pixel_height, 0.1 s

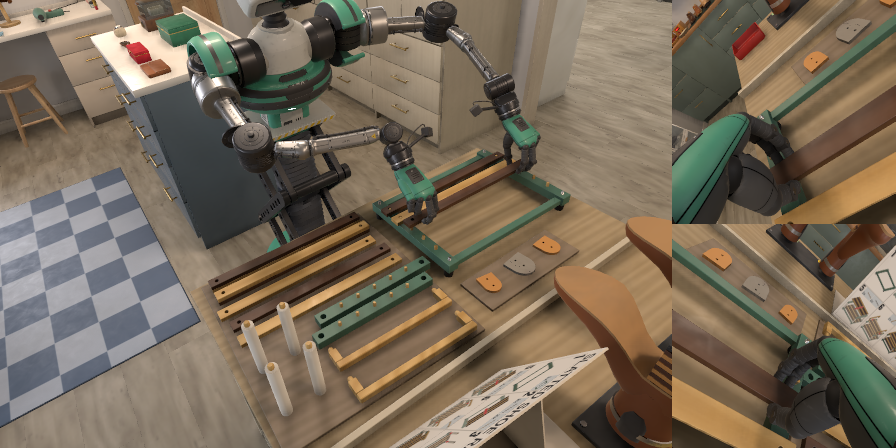R 139 753 897, 0 100 0, 53 0 -85, 23, tips 16 28 124, 24 66 126, 7 66 125, -10 43 56, -22 42 51. L 425 753 1074, 0 100 1, -53 0 85, 23, tips 15 -28 124, 24 -66 125, 6 -66 125, -10 -43 56, -22 -41 51. Base. Camera 839, -7 65 76, 99 11 0

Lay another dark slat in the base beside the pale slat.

R421214080500500500485t502517495i499491498m500491497r500500500l501499501 L513166081500500500485t501484495i499507498m500508497r500500500l500500500 B500500500
